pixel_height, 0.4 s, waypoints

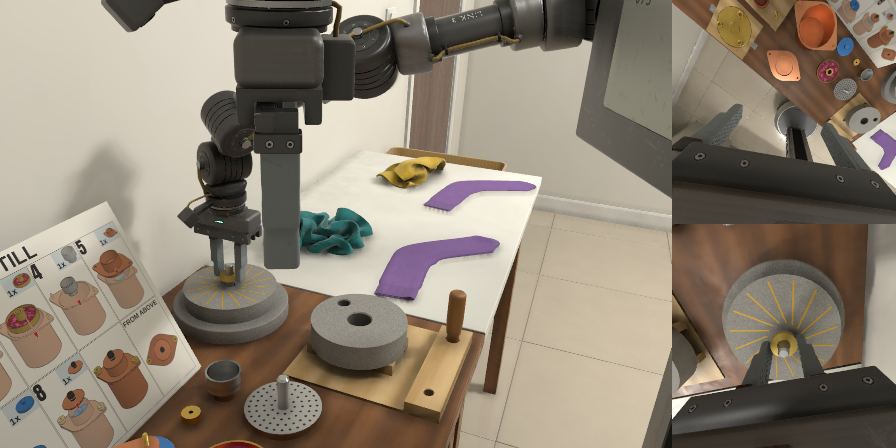R -180 538 974, -1 100 -1, -91 0 41, 35. L -33 163 385, 0 100 0, -7 0 100, 110. Base. Camera 626, 1 41 91, 100 -2 0

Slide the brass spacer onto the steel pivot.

R229278072500500500466 L281207463 B500500500
